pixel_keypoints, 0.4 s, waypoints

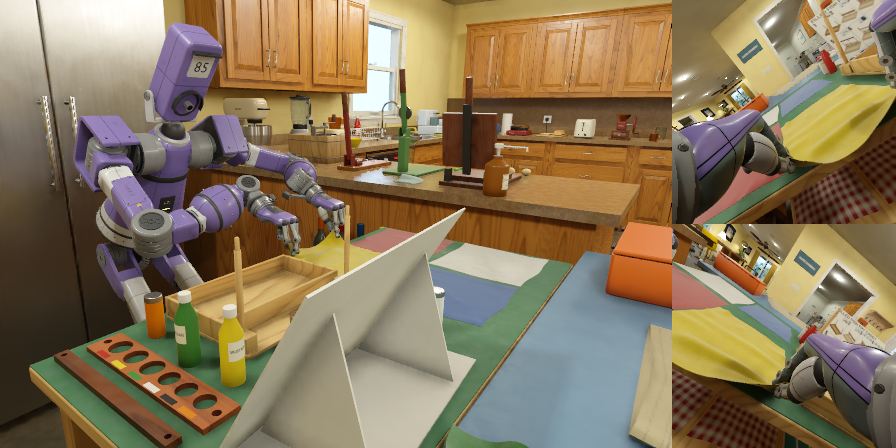R -117 73 1215, 26 96 4, 74 -17 -65, 0, tips 15 40 125, 24 49 125, 7 50 126, -10 43 56. L 3 31 1379, 27 96 3, -73 19 65, 0, tips 17 -40 126, 20 -51 126, 7 -45 63, -10 -43 56. Base. Camera 424, 1 -97 -26

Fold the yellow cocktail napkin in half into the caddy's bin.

R450457485t501515495i497493497m499492496r500500500 L496442482502500485509497481t499483494i499515494m500500500r500500500 B500500500
